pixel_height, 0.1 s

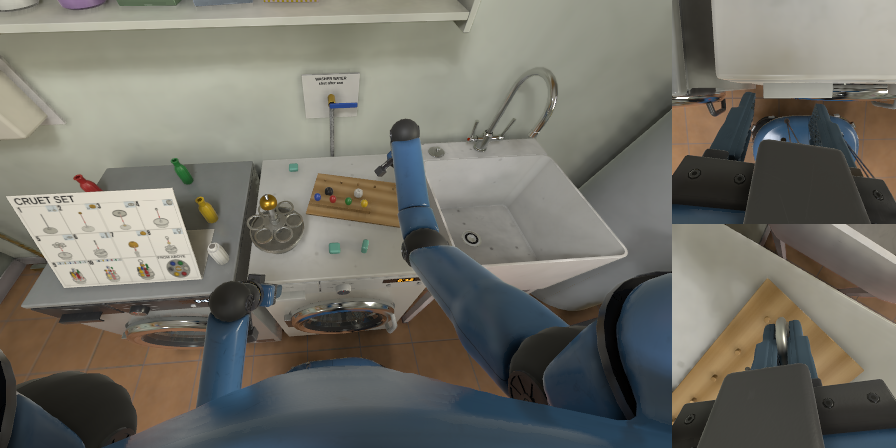R 231 632 624, 22 95 21, 68 0 -73, 12. L -193 686 247, 4 90 43, 100 0 -10, 57. Base. Camera 729, 0 83 56, 100 0 0

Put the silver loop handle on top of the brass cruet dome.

R402178101499500500488 L266288042 B500500500
